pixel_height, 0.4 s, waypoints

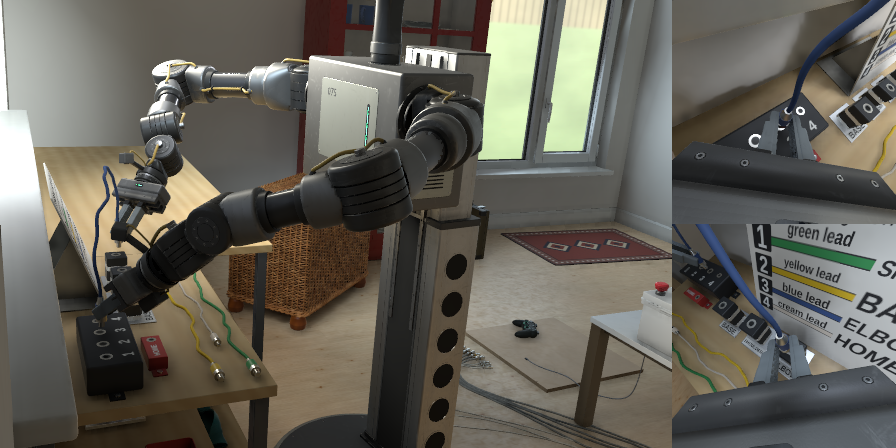R -421 490 1484, -28 66 -70, -93 0 38, 16. L -346 507 1125, -70 66 28, 37 0 93, 16. Base. Camera 601, 2 29 96, 100 -7 0

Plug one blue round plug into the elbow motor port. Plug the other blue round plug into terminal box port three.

R120232110501499501485 L105308094499501499484 B500500500
